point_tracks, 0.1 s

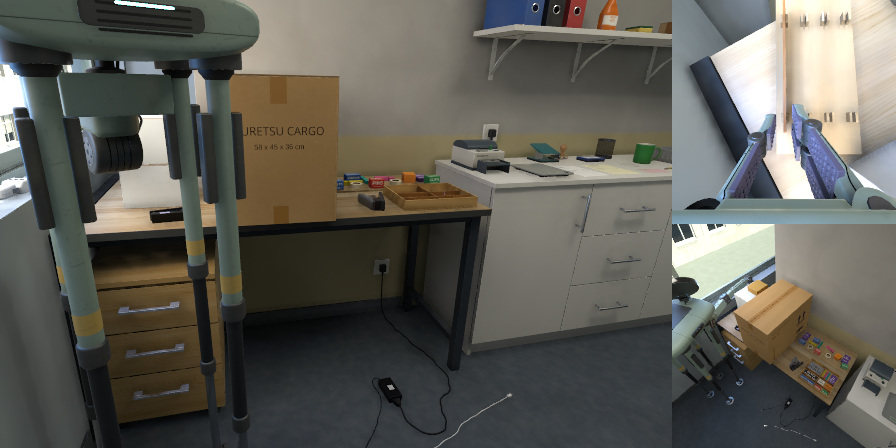R -875 -241 1766, 6 70 72, 97 14 -22, 20. Base. Camera 1194, 2 -94 -33
0: (115.4, 142.2, 1.680)
1: (123.7, 165.3, 1.771)
2: (131.8, 166.4, 1.762)
base: (0.000, 0.000, 0.000)

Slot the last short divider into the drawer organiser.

0: (115.6, 143.1, 1.682)
1: (123.9, 166.2, 1.772)
2: (132.0, 167.2, 1.763)
